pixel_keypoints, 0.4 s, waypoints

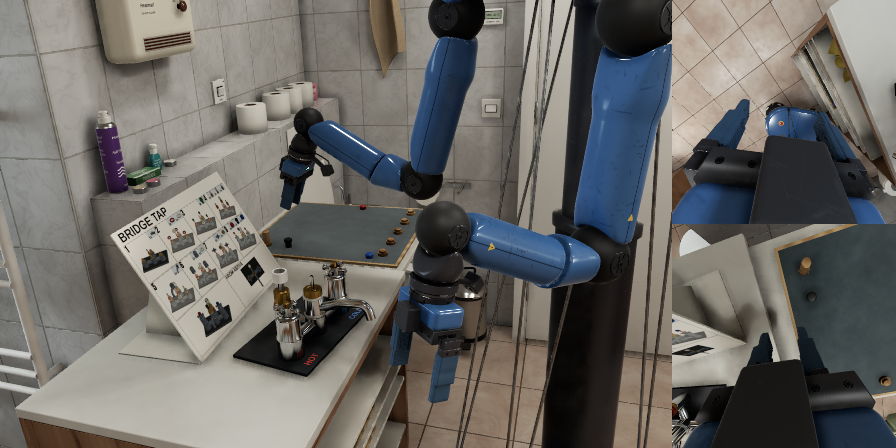R -120 -60 1625, -24 85 47, 42 -34 84, 38. L 120 219 898, -11 96 27, -44 -29 85, 94. Base. Camera 1564, -7 -93 -36

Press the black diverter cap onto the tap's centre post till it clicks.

R464422548450483553462473548 L593609500 B500500500
